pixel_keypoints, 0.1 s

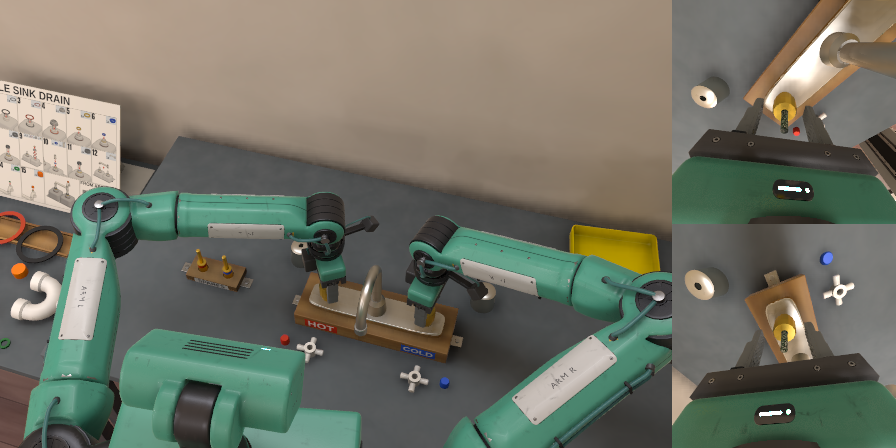R 175 158 1340, 4 61 79, -47 71 -52, 60. L -16 117 1389, 2 61 79, 25 76 -60, 59. Base. Camera 1260, -3 -62 -79

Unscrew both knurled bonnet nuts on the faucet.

R594578511597605510581653511 L489539506496615506486567506 B500500500
